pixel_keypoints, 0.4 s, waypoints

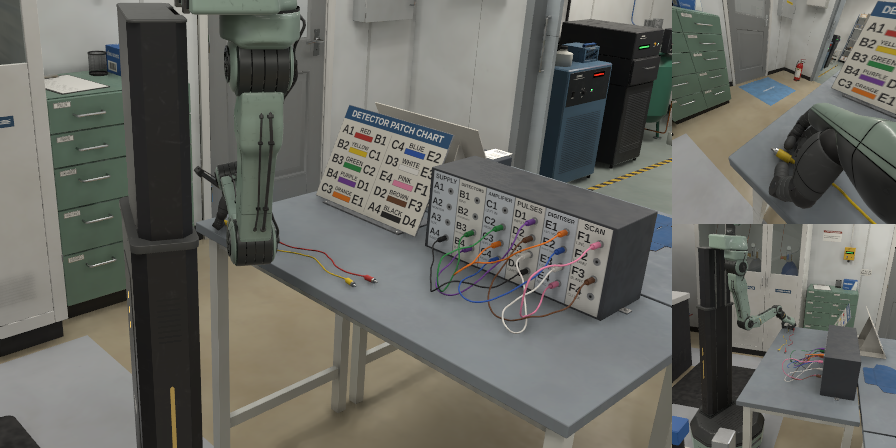R -310 4 2187, -40 75 52, 49 -31 81, 13, tips 22 33 129, 23 79 130, 8 52 89, -13 48 79. Base. Camera 831, 4 -93 -37

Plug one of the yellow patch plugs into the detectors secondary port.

R404452500387503502392500498t500504500i501496500m500500500r500500500
